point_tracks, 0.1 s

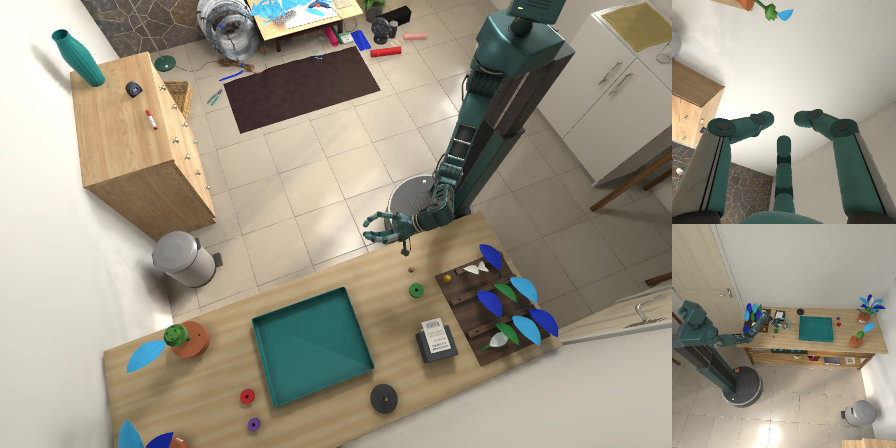R 107 25 1191, -99 13 -10, 4 -35 -93, 28, tips 0 -23 153, 20 11 153, -19 11 152. Base. Camera 1478, -1 -40 -92
0: (402.1, 225.6, 1.203)
1: (366.2, 232.9, 1.214)
2: (368.1, 228.0, 1.169)
3: (0.000, -0.023, 0.153)
4: (0.020, 0.011, 0.153)
5: (-0.019, 0.011, 0.152)
base: (0.000, 0.000, 0.000)

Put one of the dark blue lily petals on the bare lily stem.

0: (401.8, 225.8, 1.203)
1: (365.9, 233.1, 1.214)
2: (367.8, 228.2, 1.169)
4: (0.020, 0.012, 0.153)
base: (-0.022, 0.000, 0.008)
